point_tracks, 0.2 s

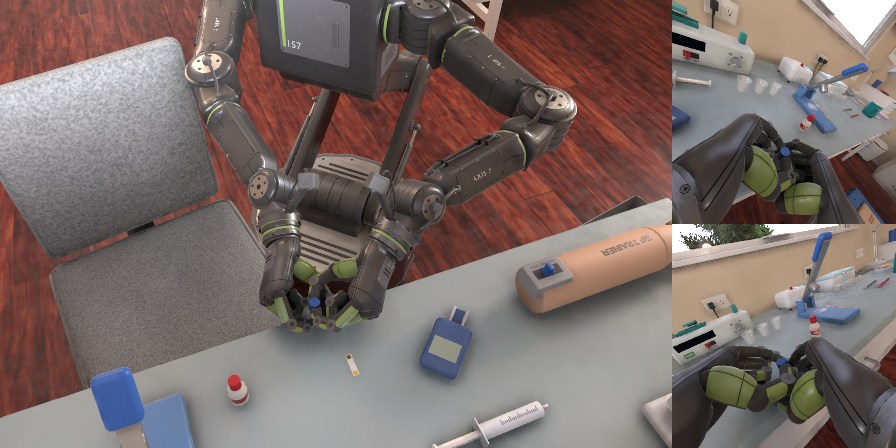R -20 145 806, 65 75 6, -54 52 -66, 3, tips 19 35 107, 18 61 107, 6 46 61, -10 43 56, -22 41 51. L -39 122 789, -87 41 27, -17 -77 62, 3, tips 18 -33 106, 18 -59 108, 7 -44 69, -10 -40 61, -21 -40 55. Camera 720, -1 -65 -76
0: (267.1, 260.5, 0.798)
1: (325.8, 317.0, 0.813)
2: (316.9, 327.3, 0.798)
3: (0.019, 0.035, 0.107)
4: (0.018, 0.061, 0.107)
5: (0.006, 0.046, 0.061)
6: (-0.010, 0.043, 0.056)
7: (-0.022, 0.041, 0.051)
10: (383.0, 275.8, 0.757)
11: (306.9, 301.2, 0.796)
12: (309.1, 315.0, 0.782)
13: (0.018, -0.033, 0.106)
14: (0.018, -0.059, 0.108)
15: (0.007, -0.044, 0.069)
16: (-0.010, -0.040, 0.061)
17: (-0.021, -0.040, 0.055)

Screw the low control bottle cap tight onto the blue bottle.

0: (267.8, 260.2, 0.798)
1: (325.9, 317.4, 0.812)
2: (318.3, 326.2, 0.798)
3: (0.019, 0.056, 0.092)
4: (0.022, 0.043, 0.097)
5: (0.006, 0.045, 0.063)
7: (-0.021, 0.041, 0.051)
10: (384.0, 283.4, 0.749)
11: (307.6, 301.4, 0.797)
12: (307.7, 313.5, 0.784)
13: (0.020, -0.052, 0.096)
14: (0.022, -0.040, 0.096)
15: (0.007, -0.044, 0.066)
16: (-0.010, -0.040, 0.059)
17: (-0.020, -0.041, 0.054)
